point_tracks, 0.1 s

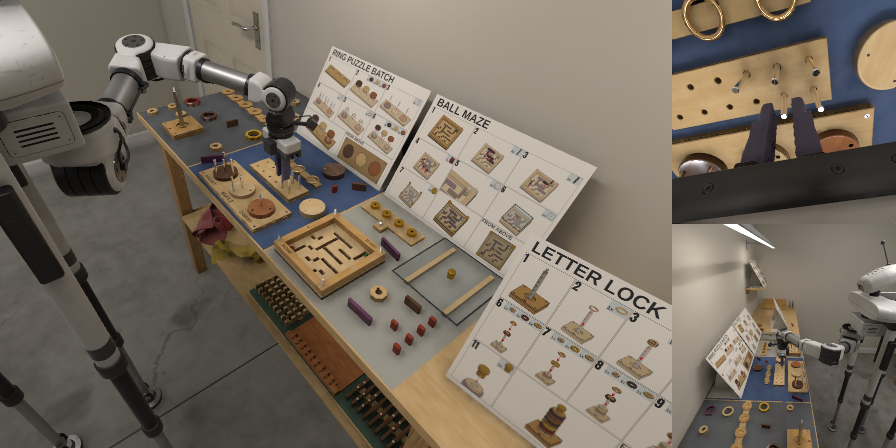R -145 -139 1109, -5 75 66, 63 54 -56, 17. Base. Camera 696, 4 -75 -66
0: (280.2, 132.9, 1.029)
1: (278.2, 169.1, 1.119)
2: (285.7, 175.4, 1.098)
base: (0.000, 0.000, 0.000)

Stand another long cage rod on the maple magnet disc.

0: (279.8, 134.2, 1.032)
1: (278.0, 170.2, 1.122)
2: (285.4, 176.5, 1.101)
